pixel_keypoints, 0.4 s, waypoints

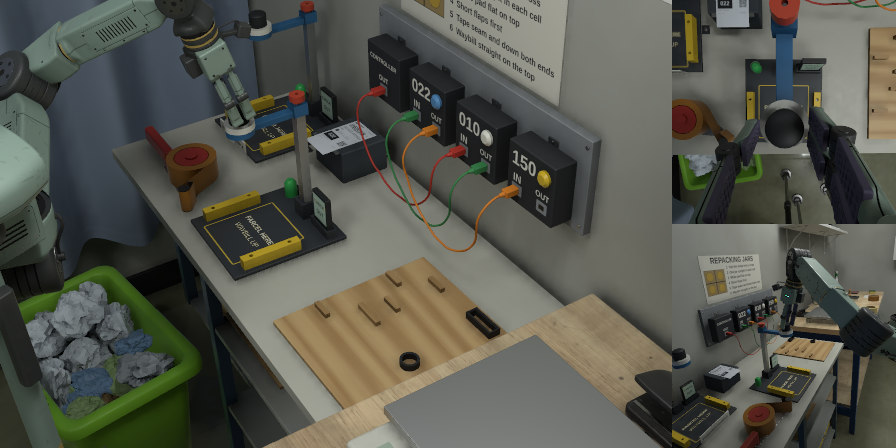R -182 -211 1760, 30 68 67, 48 50 -72, 48. Camera 1165, -6 -80 -60

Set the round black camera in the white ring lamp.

R378237469395308471411333470
